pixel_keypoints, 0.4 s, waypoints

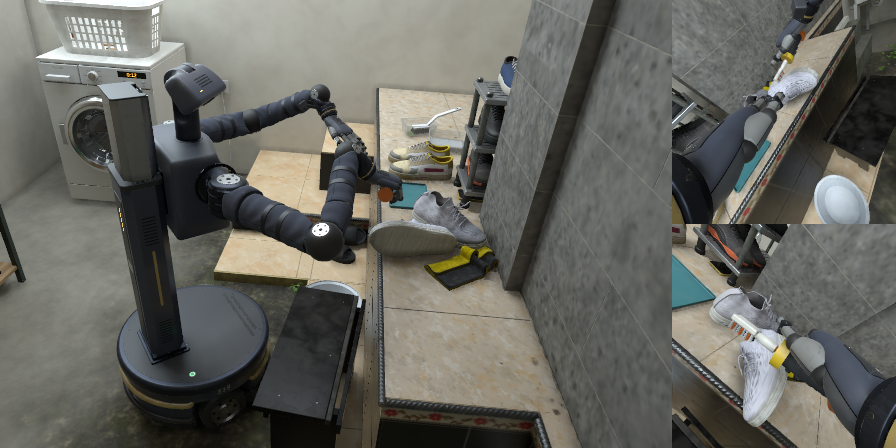R 161 -58 1497, 15 84 52, 98 -20 6, 0, tips 65 96 78, 21 44 89, 5 39 83, -11 37 78, -29 43 69. L 4 -234 1721, -5 94 35, -75 -26 60, 30, tips 55 -104 75, 27 -143 97, 4 -153 102, -18 -145 98, -40 -123 85. Base. Camera 1564, 6 -85 -53

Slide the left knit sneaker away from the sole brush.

R548417500549471500555469500t499499502i500498494m500500494r500500495l500500498 L502346500t501500500i500500500m500501501r500500500l500500500 B498500505
